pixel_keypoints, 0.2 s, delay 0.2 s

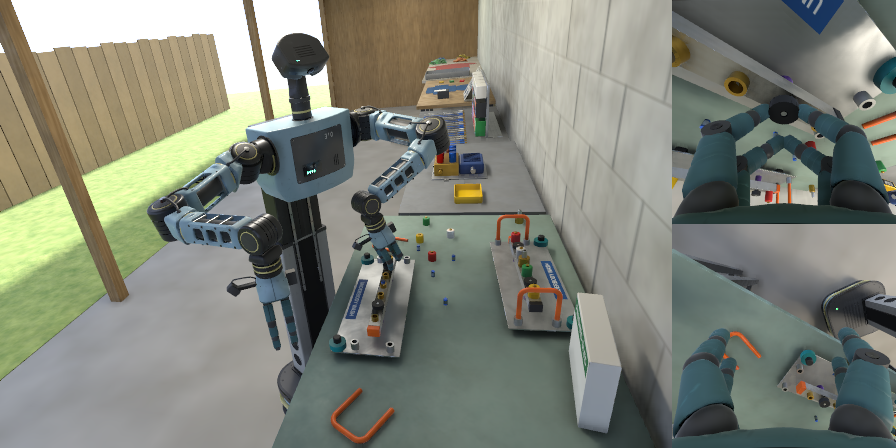R -122 218 931, 13 89 43, -26 -38 89, 112, tips 18 -65 131, 19 65 131, -19 65 131, -19 -65 131. L 176 114 1306, 41 78 48, -31 -37 88, 23, tips 19 20 130, 19 -20 131, -19 -5 126, -19 6 126. Base. Camera 1607, -12 -90 -43

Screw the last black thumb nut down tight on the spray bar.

R434577500449673500440621500t500501500i500499500m500500500r500500500 L541505514557555483552561497t500482493i500531485m500514492r500486492 B500500500
